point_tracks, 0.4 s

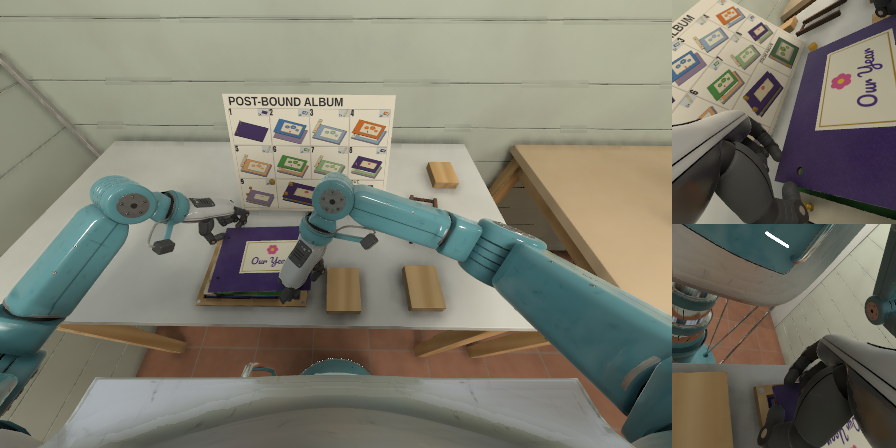R -66 134 481, 0 58 81, -71 57 -41, 18, tips 18 24 106, 18 69 108, 7 45 62. L -260 23 560, 0 58 81, -71 57 -42, 18, tips 16 -24 106, 17 -68 108, 6 -45 63. Base. Head 0 54. Camera 1362, 0 -58 -81
0: (296.4, 260.5, 0.384)
1: (310.8, 279.4, 0.489)
2: (297.3, 291.5, 0.474)
3: (0.018, 0.024, 0.106)
4: (0.018, 0.069, 0.108)
5: (0.007, 0.045, 0.062)
10: (209.1, 200.0, 0.463)
11: (224.0, 236.6, 0.552)
12: (237.5, 227.6, 0.568)
13: (0.016, -0.024, 0.106)
14: (0.017, -0.068, 0.108)
15: (0.006, -0.045, 0.063)
base: (0.000, 0.000, 0.000)
head: (0.002, 0.948)

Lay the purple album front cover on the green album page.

0: (293.5, 260.4, 0.385)
1: (305.5, 281.9, 0.487)
2: (297.3, 289.0, 0.478)
3: (0.016, 0.028, 0.105)
4: (0.018, 0.064, 0.106)
10: (209.2, 200.6, 0.464)
11: (226.7, 235.3, 0.557)
12: (234.8, 230.1, 0.566)
13: (0.019, -0.029, 0.105)
14: (0.018, -0.063, 0.106)
15: (0.006, -0.046, 0.063)
base: (0.000, 0.000, -0.001)
